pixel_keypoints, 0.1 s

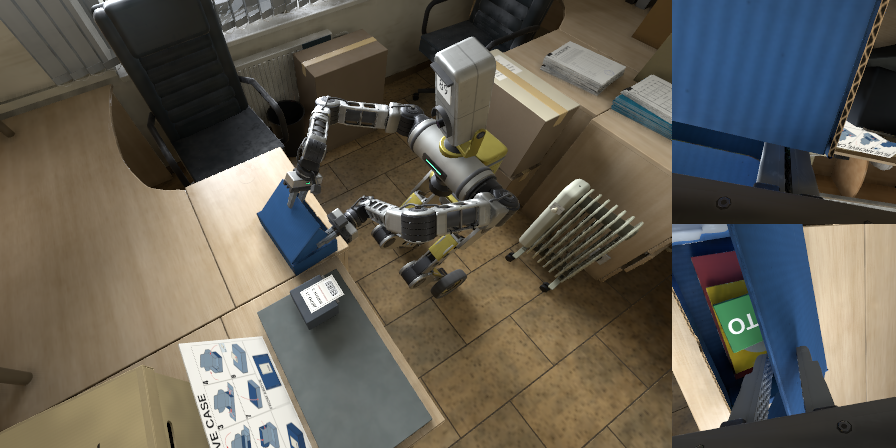R -136 -69 1085, -35 69 63, -75 19 -63, 25. L -55 62 1085, -80 57 -16, 58 70 -42, 2. Base. Camera 1806, -4 -53 -85

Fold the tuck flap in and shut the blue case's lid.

R468425499462467496454469501 L511495501483528503482525499 B500500500
